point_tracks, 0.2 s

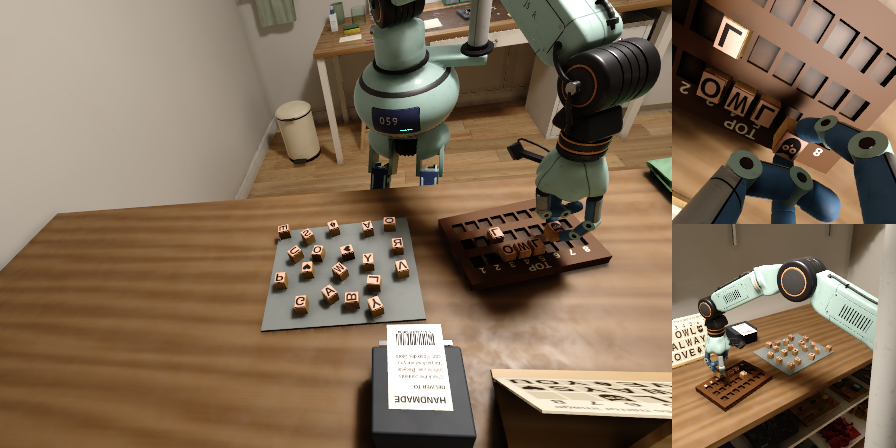R 367 4 582, 18 71 68, 98 -21 -3, 29, tips 0 28 102, 18 9 147, -18 9 148. Camera 1356, -17 -71 -68
0: (572.8, 166.9, 0.501)
1: (537.8, 228.6, 0.583)
2: (567.0, 222.4, 0.582)
3: (0.000, 0.028, 0.102)
4: (0.018, 0.009, 0.147)
5: (-0.018, 0.009, 0.148)

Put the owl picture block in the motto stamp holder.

0: (573.2, 167.8, 0.502)
1: (542.6, 228.4, 0.584)
2: (562.6, 223.8, 0.583)
4: (0.007, 0.008, 0.143)
5: (-0.006, 0.008, 0.144)
